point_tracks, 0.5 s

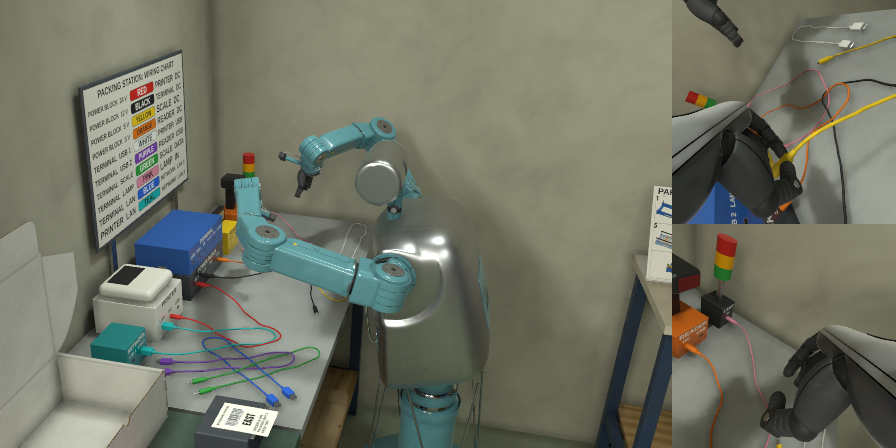R -115 -92 2167, -30 85 43, 20 -38 90, 13, tips 18 27 106, 18 67 108, 7 43 74. L -239 45 2009, -24 87 44, -28 37 -89, 1, tips 18 -35 106, 19 -56 108, 7 -44 63. Base. Camera 974, 4 -92 -40
0: (309.4, 160.1, 2.116)
1: (297.5, 195.8, 2.152)
2: (300.1, 192.2, 2.182)
3: (0.018, 0.027, 0.106)
4: (0.018, 0.067, 0.108)
5: (0.007, 0.043, 0.074)
10: (261.3, 202.5, 1.957)
11: (252.0, 239.9, 2.000)
12: (254.8, 237.1, 2.018)
13: (0.018, -0.035, 0.106)
14: (0.019, -0.056, 0.108)
15: (0.007, -0.044, 0.063)
base: (0.000, 0.000, 0.000)

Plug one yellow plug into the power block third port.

5: (0.007, 0.043, 0.075)
10: (234.7, 228.7, 1.986)
11: (225.0, 264.8, 2.028)
12: (227.4, 261.9, 2.046)
13: (0.019, -0.041, 0.103)
14: (0.020, -0.050, 0.104)
15: (0.007, -0.045, 0.062)
